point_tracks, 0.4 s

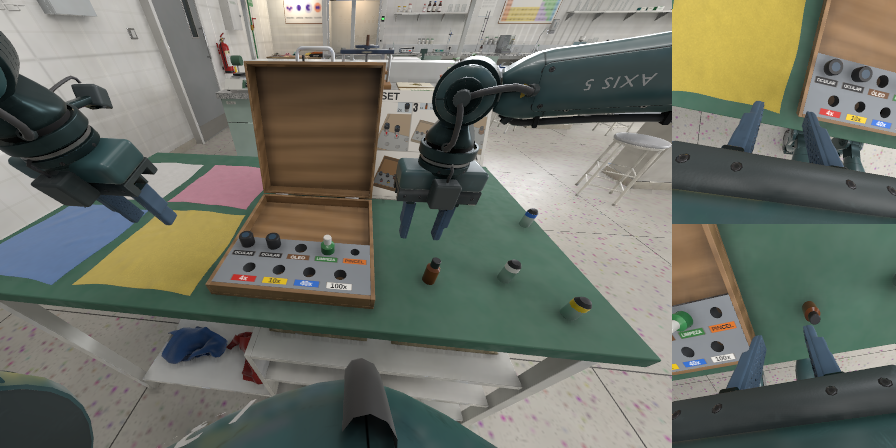R 145 11 384, 0 76 65, 100 5 -6, 44. L -282 -14 339, 2 54 84, 99 7 -7, 45. Base. Head 6 40. Camera 1181, 0 -76 -64
0: (440.8, 164.6, 0.306)
1: (400.3, 228.6, 0.386)
2: (438.4, 230.7, 0.382)
10: (67.0, 148.3, 0.238)
11: (168.8, 215.0, 0.337)
12: (128.6, 212.0, 0.341)
base: (0.000, 0.000, 0.000)
head: (0.098, 0.700)

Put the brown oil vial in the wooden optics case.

0: (471.6, 175.4, 0.305)
1: (424.8, 237.6, 0.384)
2: (463.4, 239.7, 0.380)
10: (67.1, 148.2, 0.238)
11: (168.8, 214.9, 0.337)
12: (128.6, 211.9, 0.341)
